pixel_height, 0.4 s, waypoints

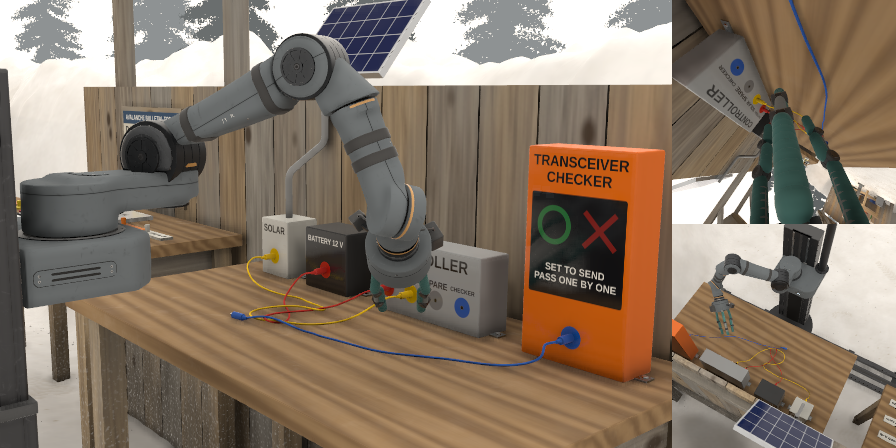R 113 348 1351, 10 61 78, -6 79 -61, 60. Base. Camera 452, 0 16 99, 100 0 0

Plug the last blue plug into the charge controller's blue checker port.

R338289097500446501500
